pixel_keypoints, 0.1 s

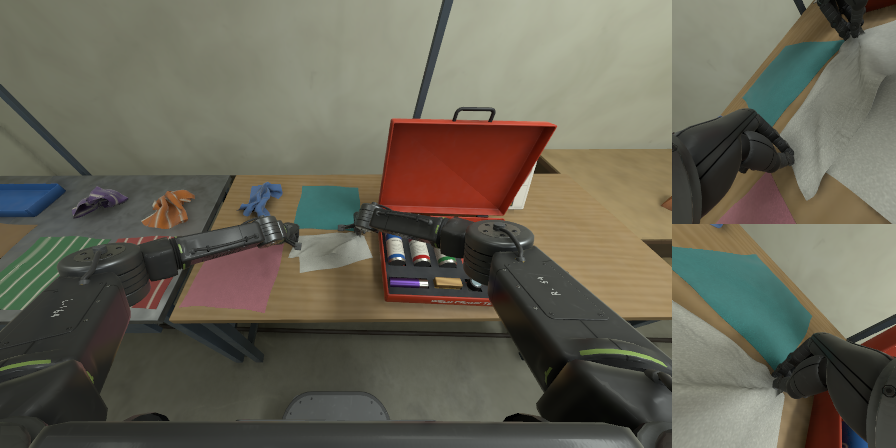R 78 28 803, 0 66 75, -3 -75 66, 0, tips 12 34 104, 19 42 105, 4 41 105, -11 38 102, -24 40 92. L -141 68 768, 0 66 75, -25 73 -64, 0, tips 11 -35 105, 15 -43 105, 5 -37 54, -8 -33 49, -18 -33 45. Base. Head 0 49. Camera 642, 0 -66 -75

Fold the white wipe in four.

R523474499t506535479i496478488m501490494r500500500l500501500 L452493491456533486459523497t502516500i498483500m500501506r500500504l500500504 B500500500 E501500
